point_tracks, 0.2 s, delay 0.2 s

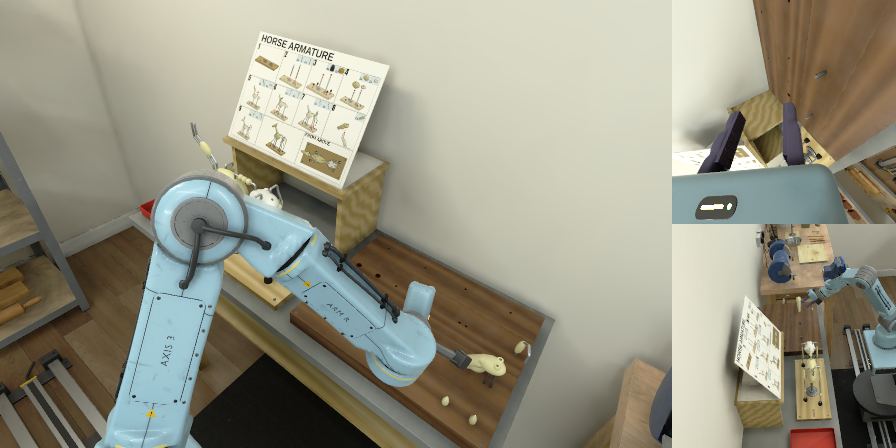R 154 180 734, 32 1 95, -24 97 7, 46. Base. Camera 714, 6 -79 -61
0: (406.6, 334.4, 0.621)
1: (420.5, 301.1, 0.732)
2: (411.6, 334.2, 0.736)
base: (0.000, 0.000, 0.000)

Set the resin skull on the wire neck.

0: (451.1, 384.0, 0.606)
1: (452.8, 342.5, 0.720)
2: (455.4, 378.5, 0.717)
